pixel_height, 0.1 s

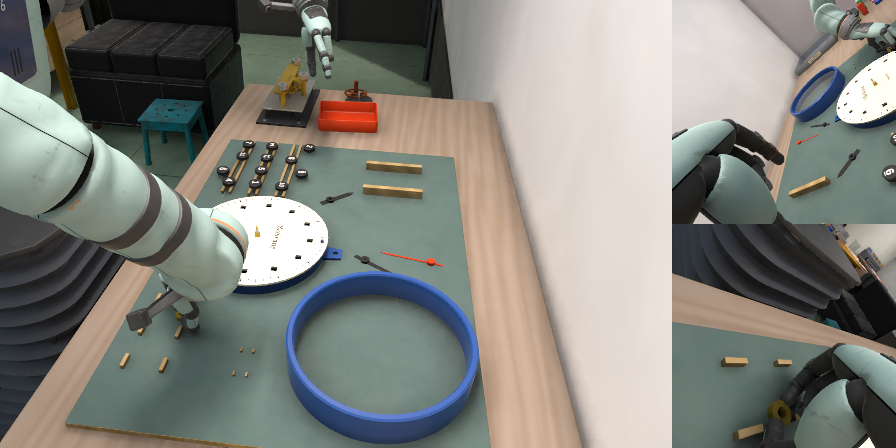R -184 514 473, -1 100 1, -54 -2 84, 7, tips 14 25 90, 15 52 91, 5 37 63. L -19 349 916, 12 95 -28, -34 31 89, 48, tips 13 2 104, 13 -80 105, 5 -36 62. Base. Camera 520, 2 60 80, 100 -3 0

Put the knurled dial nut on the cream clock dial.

R184318004500500500493t500506497i501493497m500500498 L319071171500500500499t500500500i501500500m500500500 B500500500
